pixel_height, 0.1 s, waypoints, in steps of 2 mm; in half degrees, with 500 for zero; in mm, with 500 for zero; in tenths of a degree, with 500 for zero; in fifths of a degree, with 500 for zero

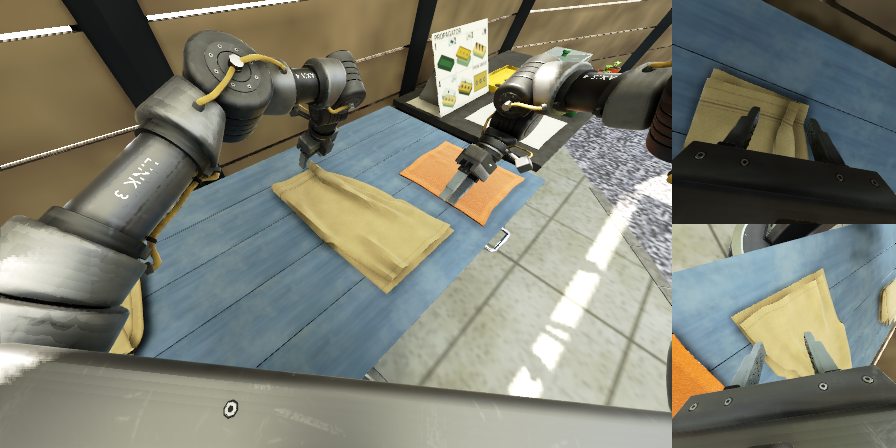R 289 407 403, -50 78 -38, -69 -62 -37, 55. L -77 427 594, -29 90 33, 67 -5 74, 66. Base. Head 5 52. Camera 1312, 0 79 61, 100 0 0

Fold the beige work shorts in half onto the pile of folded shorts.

R447192456500516492500 L311157448499488496500 B500500499 E501498
